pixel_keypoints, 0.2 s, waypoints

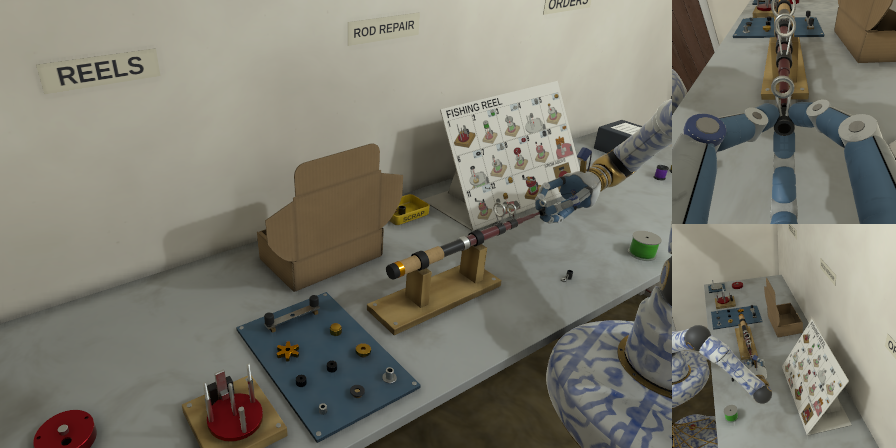R 459 -30 1208, -82 45 -35, -37 4 93, 9, tips 0 -13 146, 12 6 146, -11 6 146. Base. Camera 703, -1 -86 -51

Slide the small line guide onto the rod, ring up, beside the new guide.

R743445500709478502703479495t500515492i482488488m517491490 B500500500
